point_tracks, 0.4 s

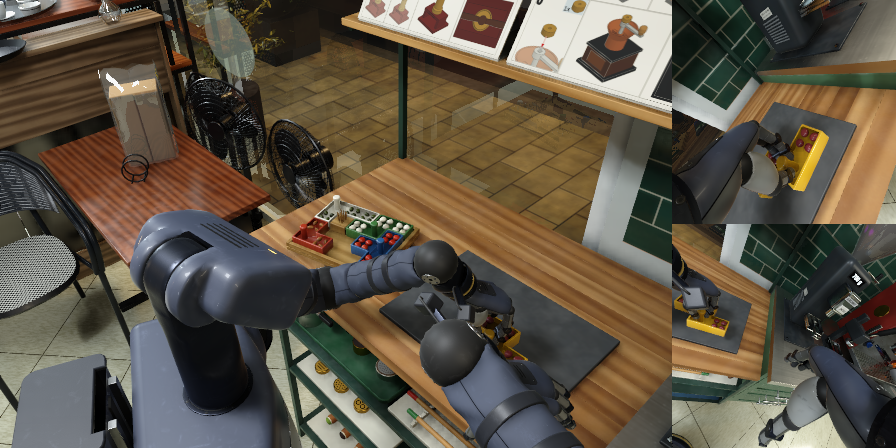R 233 260 745, 7 80 60, 95 -24 21, 96, tips 15 -12 123, 21 106 124, 4 106 125, -13 107 122, -28 104 102. L 284 212 1041, 7 80 60, -99 15 -9, 7, tips 15 -35 124, 24 -58 126, 7 -58 126, -10 -43 56, -22 -42 51. Base. Camera 1761, -7 -80 -60
0: (521.7, 359.2, 0.673)
1: (470.7, 431.1, 0.733)
2: (547.3, 404.2, 0.757)
3: (0.015, -0.012, 0.123)
4: (0.021, 0.106, 0.124)
5: (0.004, 0.106, 0.125)
6: (-0.013, 0.107, 0.122)
7: (-0.028, 0.104, 0.102)
10: (493.8, 289.7, 0.969)
11: (479.9, 337.4, 1.040)
12: (494.0, 335.0, 1.042)
13: (0.015, -0.035, 0.124)
14: (0.024, -0.058, 0.126)
15: (0.007, -0.058, 0.126)
16: (-0.010, -0.043, 0.056)
17: (-0.022, -0.042, 0.051)
base: (0.000, 0.000, 0.000)

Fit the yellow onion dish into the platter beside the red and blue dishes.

0: (521.3, 359.2, 0.673)
1: (470.4, 431.1, 0.733)
2: (547.0, 404.1, 0.757)
10: (460.6, 261.8, 1.006)
11: (451.7, 308.8, 1.079)
12: (461.5, 306.8, 1.081)
13: (0.017, -0.051, 0.119)
14: (0.022, -0.049, 0.122)
15: (0.006, -0.048, 0.121)
17: (-0.021, -0.041, 0.052)
